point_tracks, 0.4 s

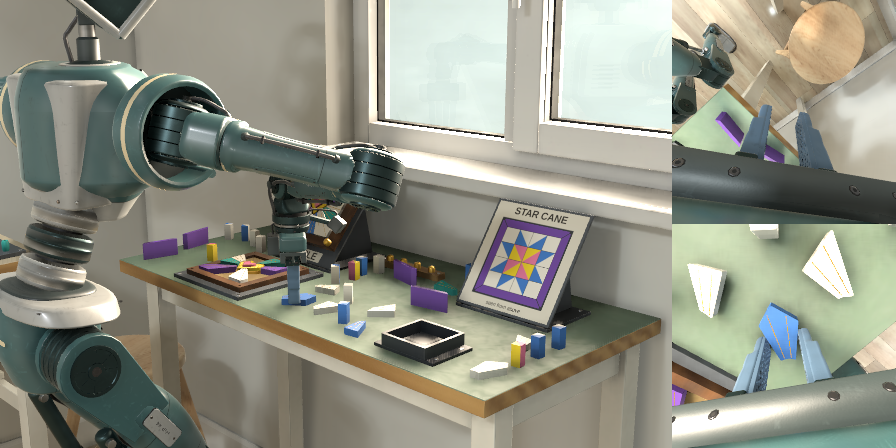R -77 127 1754, 2 97 24, 7 24 -97, 32. L -488 -104 2137, 2 97 24, 18 -24 95, 28. Base. Camera 572, -2 -97 -25
0: (290.8, 228.9, 1.725)
1: (292.4, 288.0, 1.779)
2: (293.2, 296.8, 1.729)
10: (112.5, 123.0, 2.108)
11: (120.7, 174.5, 2.160)
12: (112.2, 178.6, 2.114)
base: (0.000, 0.000, 0.000)

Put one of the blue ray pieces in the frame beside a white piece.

0: (290.6, 220.7, 1.722)
1: (292.2, 280.5, 1.774)
2: (293.0, 288.4, 1.728)
10: (112.5, 123.1, 2.109)
11: (120.7, 174.6, 2.160)
12: (112.2, 178.7, 2.114)
